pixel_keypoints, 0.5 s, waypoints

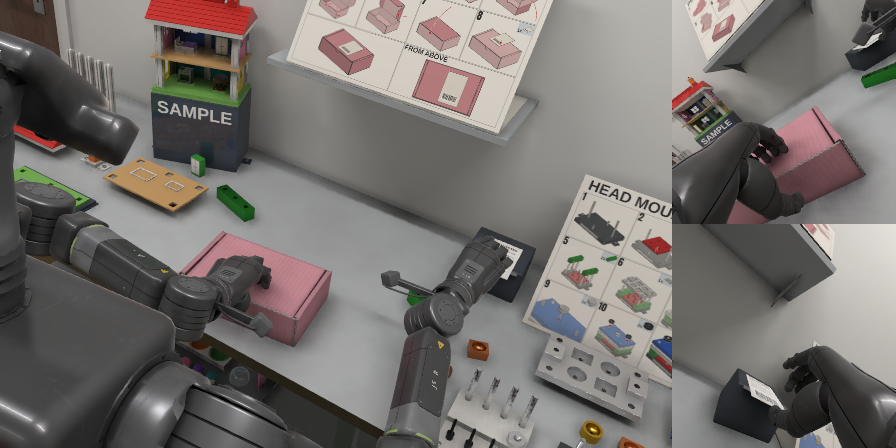R 262 77 1143, 38 14 92, 47 -88 -6, 43, tips 15 25 124, 21 100 126, 4 66 126, -12 70 122, -28 71 109. L -140 130 1058, 7 50 86, -34 82 -45, 58, tips 15 -11 125, 21 -82 125, 4 -87 125, -12 -83 121, -28 -85 110. Base. Camera 793, 13 -81 -58

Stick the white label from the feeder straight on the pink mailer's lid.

R626567518637587514651555511t500503501i500477499m500501500r500497500l500497500 L403569503408643503425588501t500500500i499500500m500506500r500500500l500500500 B501500500
